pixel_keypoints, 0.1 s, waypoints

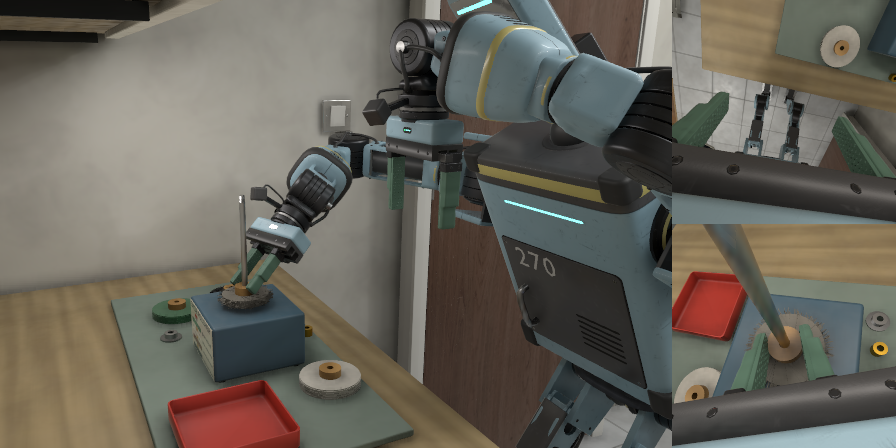R -156 101 1029, -52 76 -38, -74 -18 65, 32. L 113 -20 801, -1 97 25, -44 -23 87, 110. Base. Camera 507, 1 -97 -25

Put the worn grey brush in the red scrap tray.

R447467489417549491401540485 L586343500 B500500500
